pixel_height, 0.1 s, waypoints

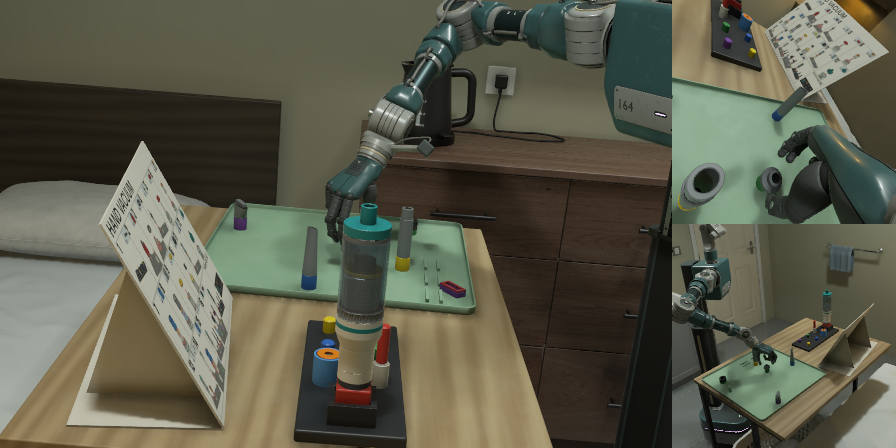R 70 549 1664, 0 100 0, -67 0 -74, 50, tips 15 15 125, 24 80 126, 7 80 125, -10 41 66, -22 39 59. Base. Camera 615, 2 31 95, 100 -7 0

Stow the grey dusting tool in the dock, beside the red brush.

R350241048499500499492t500504500i500494500m500495500r500500500l500500500 B501501500
